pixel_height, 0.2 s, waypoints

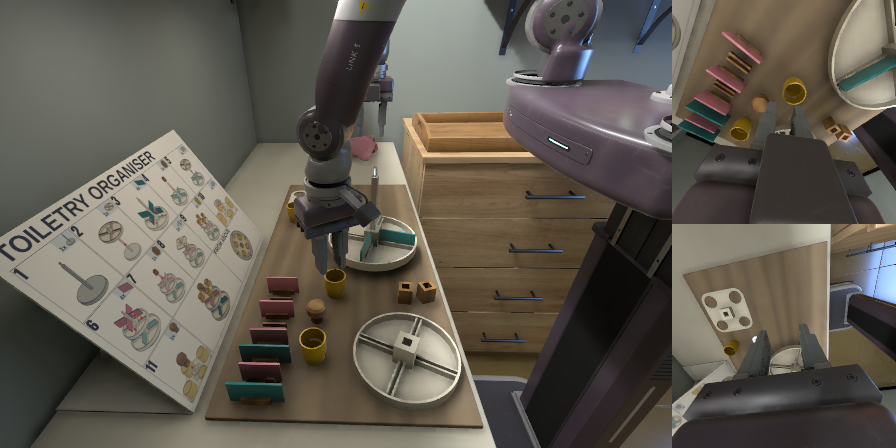R 82 240 834, 0 100 0, 100 0 -4, 42. L -16 348 445, 0 100 0, 89 0 45, 24. Base. Camera 449, -1 52 85, 100 2 0

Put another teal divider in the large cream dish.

R370129209 L312276102500461500500 B500500500
